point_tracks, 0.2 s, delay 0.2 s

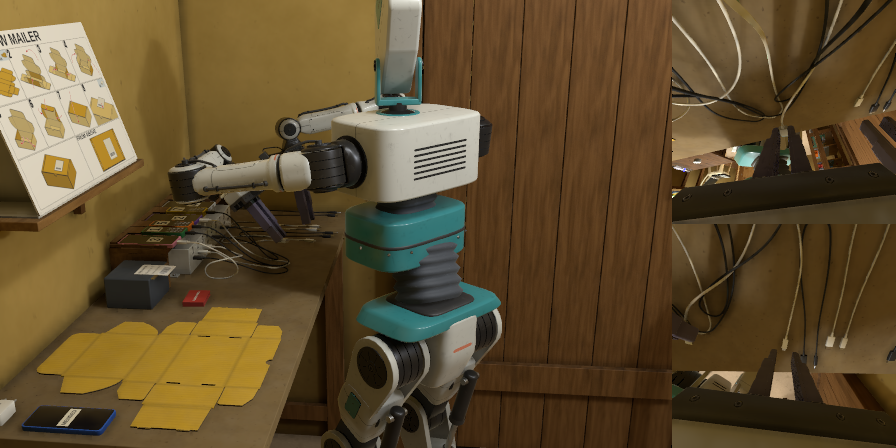R -80 -17 2118, 21 95 24, 28 -29 91, 27. L -150 31 1969, 63 78 4, 30 -30 91, 15. Base. Camera 703, -2 -95 -31
0: (297.6, 176.1, 2.089)
1: (304.3, 219.2, 2.097)
2: (309.4, 214.5, 2.140)
10: (249.2, 199.3, 1.964)
11: (280.4, 232.8, 1.985)
12: (275.4, 236.9, 1.953)
base: (0.000, 0.000, 0.000)

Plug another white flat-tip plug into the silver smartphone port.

0: (297.7, 178.1, 2.092)
1: (304.3, 221.2, 2.099)
2: (309.5, 216.5, 2.142)
10: (249.3, 199.2, 1.965)
11: (279.4, 233.5, 1.979)
12: (276.6, 235.9, 1.961)
